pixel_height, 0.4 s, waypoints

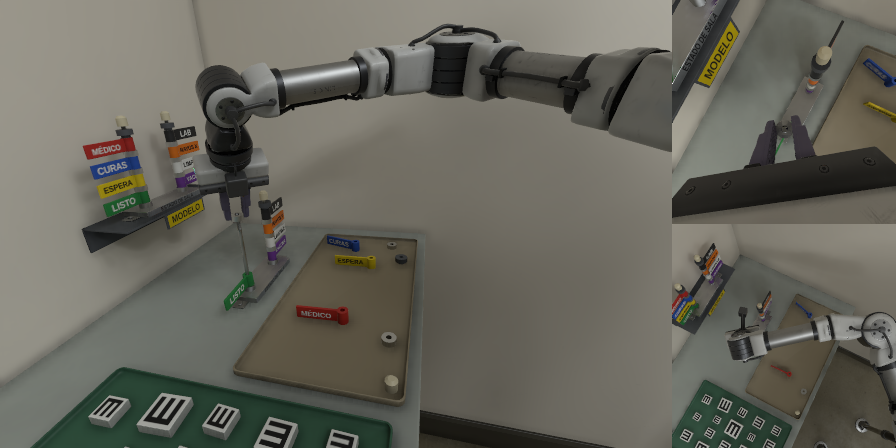R -196 200 571, -20 88 43, 91 0 42, 21. Camera 381, -2 38 92, 100 5 0

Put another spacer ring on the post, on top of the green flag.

R236215172500500500479
